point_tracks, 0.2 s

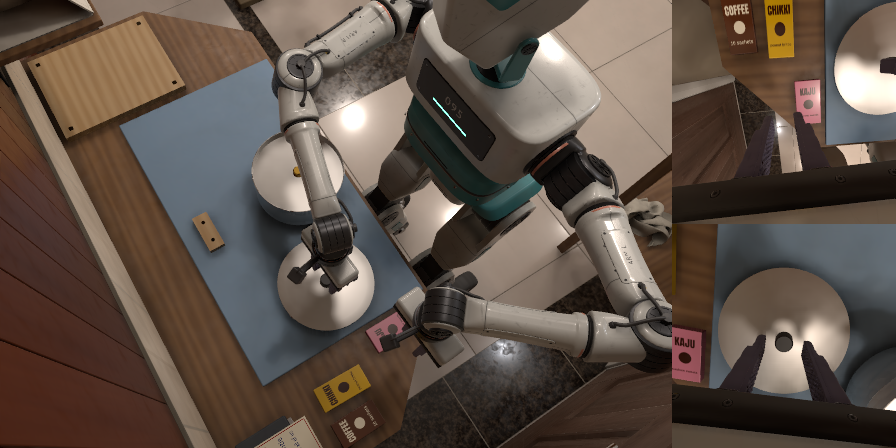R -21 113 1239, -6 37 93, -57 -78 28, 52. L 148 227 1113, -6 37 93, -57 -78 27, 28. Base. Camera 1259, 6 -37 -93
0: (327.9, 258.0, 1.128)
1: (334.8, 289.2, 1.230)
2: (315.9, 262.4, 1.249)
10: (424.6, 328.4, 1.002)
11: (404.5, 330.6, 1.120)
12: (419.7, 351.6, 1.106)
base: (0.000, 0.000, 0.000)

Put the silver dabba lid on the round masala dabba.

0: (327.9, 258.2, 1.131)
1: (334.7, 289.6, 1.232)
2: (315.8, 262.8, 1.252)
10: (424.6, 328.5, 1.002)
11: (404.5, 330.7, 1.120)
12: (419.7, 351.6, 1.106)
